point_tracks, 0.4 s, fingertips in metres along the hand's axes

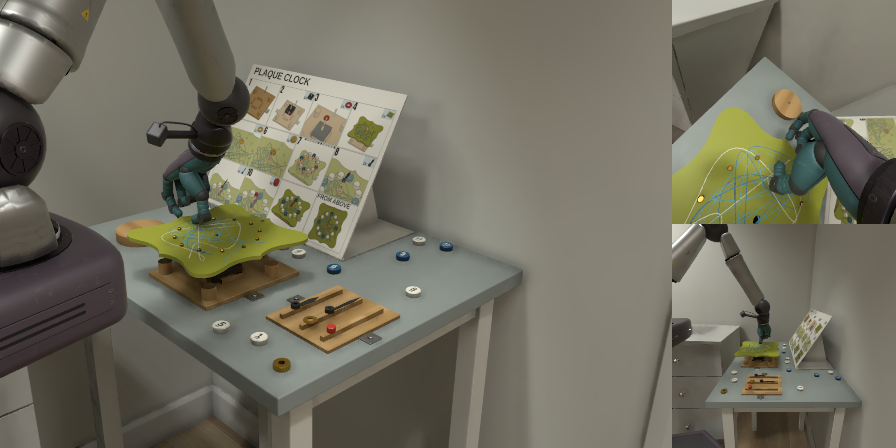R -244 -3 1181, 5 95 30, -69 -19 70, 24, tips 17 20 108, 17 72 108, 6 45 63, -10 43 56, -22 42 51. Base. Camera 507, 2 -93 -37
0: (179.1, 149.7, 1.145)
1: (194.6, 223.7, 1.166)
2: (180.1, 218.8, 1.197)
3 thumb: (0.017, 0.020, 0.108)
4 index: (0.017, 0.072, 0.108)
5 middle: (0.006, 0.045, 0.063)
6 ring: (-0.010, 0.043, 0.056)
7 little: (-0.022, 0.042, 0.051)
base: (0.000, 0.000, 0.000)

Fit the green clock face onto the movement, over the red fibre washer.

0: (179.7, 155.9, 1.151)
1: (192.8, 228.6, 1.176)
2: (183.8, 225.5, 1.196)
3 thumb: (0.017, 0.034, 0.102)
4 index: (0.018, 0.058, 0.103)
5 middle: (0.006, 0.046, 0.063)
6 ring: (-0.011, 0.043, 0.056)
